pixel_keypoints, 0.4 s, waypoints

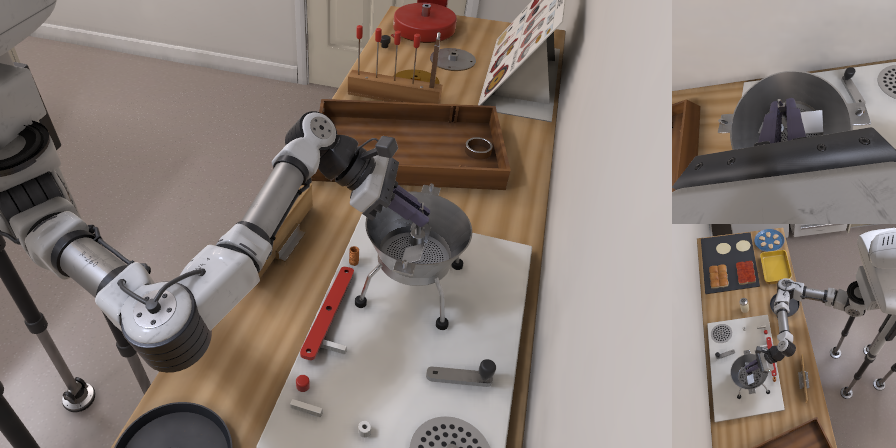R 140 -14 971, 80 54 26, -21 67 -72, 9. Base. Camera 1671, 0 -73 -69

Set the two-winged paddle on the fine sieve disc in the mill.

R526426505583481501582493508 B500500500
